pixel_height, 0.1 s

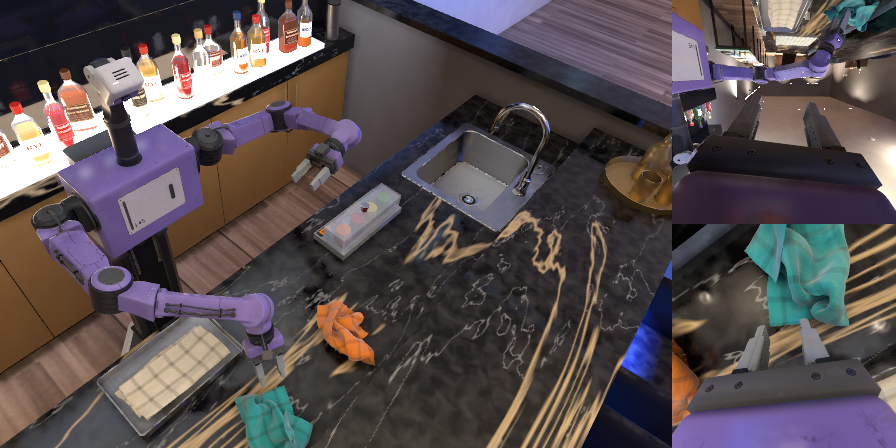R -73 1194 550, 22 90 -39, -87 0 -49, 44. L -15 922 1015, -57 26 -78, 77 -16 -62, 60. Base. Camera 1261, 6 73 68, 100 -8 0

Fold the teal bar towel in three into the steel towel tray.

R273381048499500499500 L307176346496502505500 B500500500
